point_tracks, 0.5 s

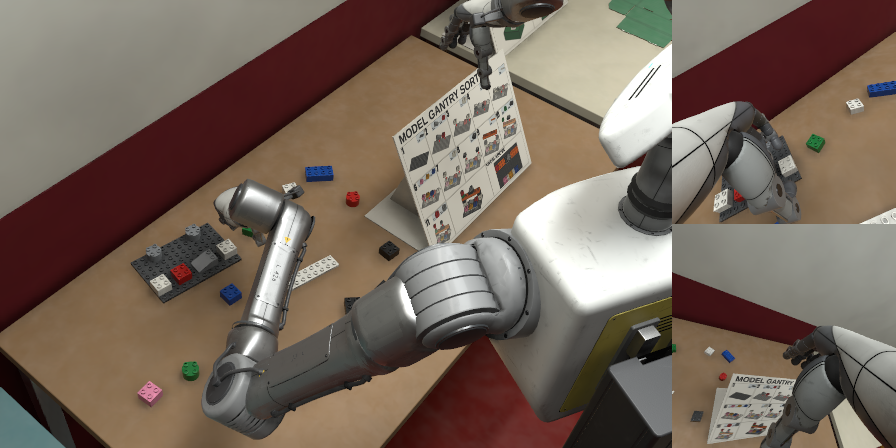R 223 -280 1369, -6 67 74, -37 -70 61, 104, tips 9 -10 133, 25 112 135, 7 113 135, -11 113 131. L -174 9 1578, 9 57 82, 62 62 -49, 29, tips 14 -19 122, 17 -81 124, 7 -47 80, -11 -43 71. Base. Camera 1306, 7 -67 -74
0: (477.7, -0.3, 1.280)
1: (481.4, 82.2, 1.331)
2: (447.7, 40.9, 1.406)
3: (0.009, -0.010, 0.133)
4: (0.025, 0.112, 0.135)
5: (0.007, 0.113, 0.135)
6: (-0.011, 0.113, 0.131)
10: (236.1, 191.2, 1.480)
11: (254.8, 235.0, 1.566)
12: (240.9, 219.7, 1.591)
13: (0.014, -0.019, 0.122)
14: (0.017, -0.081, 0.124)
15: (0.007, -0.047, 0.080)
16: (-0.011, -0.043, 0.071)
base: (0.000, 0.000, 0.000)

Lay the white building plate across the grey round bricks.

0: (478.3, -0.3, 1.281)
1: (481.8, 82.2, 1.331)
2: (448.1, 40.9, 1.407)
10: (289.3, 214.8, 1.507)
11: (310.0, 252.3, 1.597)
12: (297.1, 238.1, 1.620)
13: (0.014, -0.021, 0.122)
14: (0.017, -0.078, 0.123)
15: (0.007, -0.046, 0.080)
16: (-0.011, -0.043, 0.070)
